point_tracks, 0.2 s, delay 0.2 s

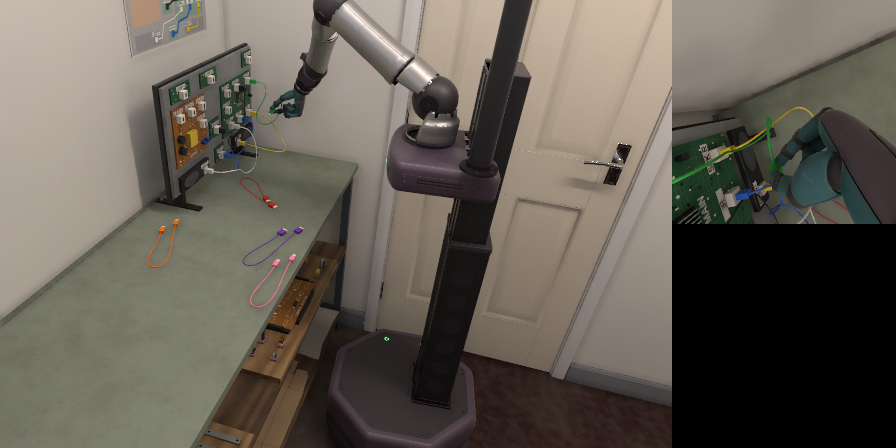R -214 -403 1755, -92 32 25, 37 43 82, 0, tips 15 36 123, 16 56 125, 7 45 63, -10 43 56, -22 42 51. Base. Camera 1667, 7 -84 -53
0: (304.9, 95.7, 1.725)
1: (272.8, 106.9, 1.746)
2: (275.5, 110.4, 1.763)
3: (0.015, 0.036, 0.123)
4: (0.016, 0.056, 0.125)
5: (0.007, 0.045, 0.063)
6: (-0.010, 0.043, 0.056)
7: (-0.022, 0.042, 0.051)
base: (0.000, 0.000, 0.000)

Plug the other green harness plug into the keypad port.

0: (301.9, 91.6, 1.702)
1: (269.8, 93.3, 1.739)
2: (272.1, 97.9, 1.754)
3: (0.018, 0.046, 0.121)
4: (0.018, 0.046, 0.121)
6: (-0.010, 0.042, 0.056)
7: (-0.021, 0.042, 0.051)
